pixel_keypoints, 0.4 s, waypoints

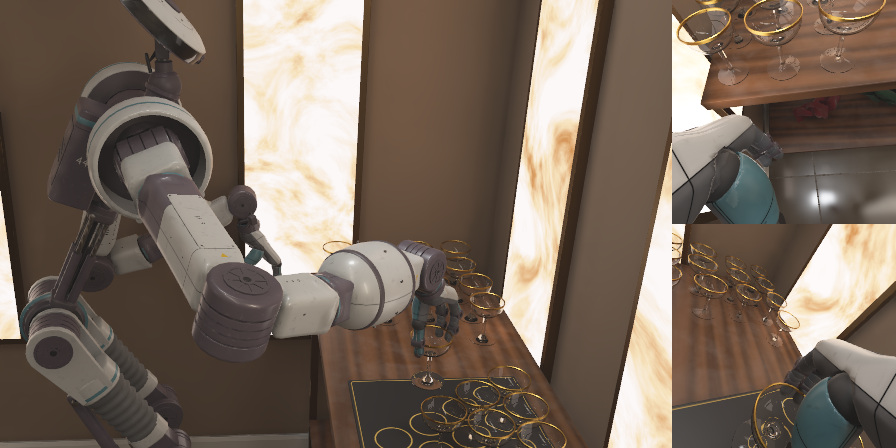R 204 245 1623, -3 92 38, 62 -28 73, 74, tips 21 10 153, 30 105 155, 6 104 154. L -231 186 2135, -34 94 -4, -79 -31 -53, 119, tips 21 14 152, 30 -130 154, 6 -130 154. Base. Camera 1732, 4 -93 -38

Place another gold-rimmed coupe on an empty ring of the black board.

R596633480580720483600696477t501511500i500491500m500496499 L432537500396587500438607500i500500500m500500500 B500500500
